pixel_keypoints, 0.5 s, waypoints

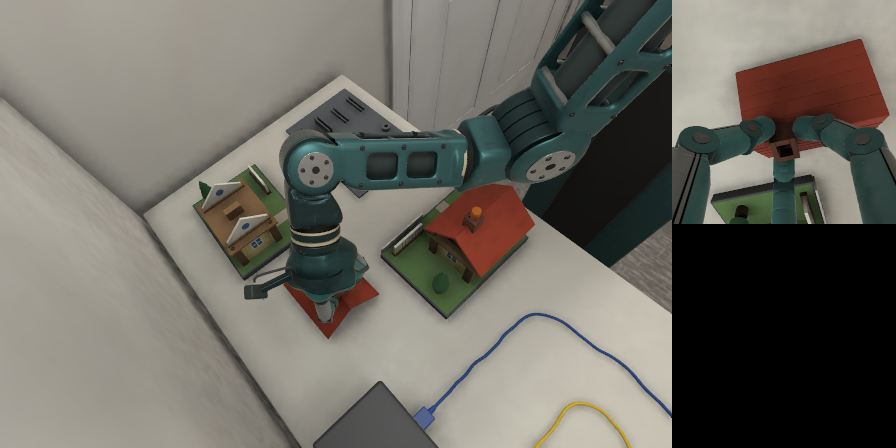R -5 102 609, 13 46 88, 8 -89 46, 22, tips 0 -18 153, 15 9 153, -20 11 153. Base. Camera 1464, -13 -47 -87

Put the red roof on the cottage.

R481545472494602485495582469t500521488i474485482m529482480 B500500500
